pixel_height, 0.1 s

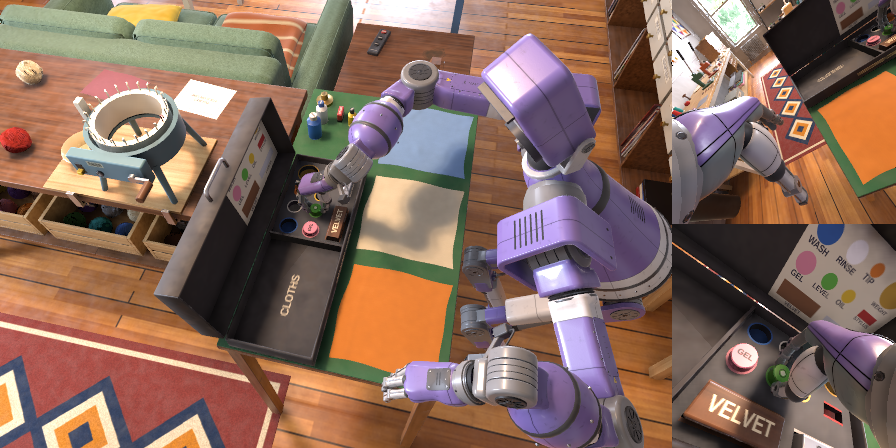R -100 1052 732, 1 100 0, -96 1 27, 23, tips 16 26 124, 24 64 126, 6 64 125, -10 43 56. L 117 888 218, 0 100 0, 98 0 -18, 96, tips 15 12 123, 21 -106 124, 4 -106 125, -13 -107 122. Base. Camera 1096, -4 84 54, 100 4 0

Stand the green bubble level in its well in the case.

R315207040500500500486t502515496i498490497m500495498r500499500 L422388208 B500500500
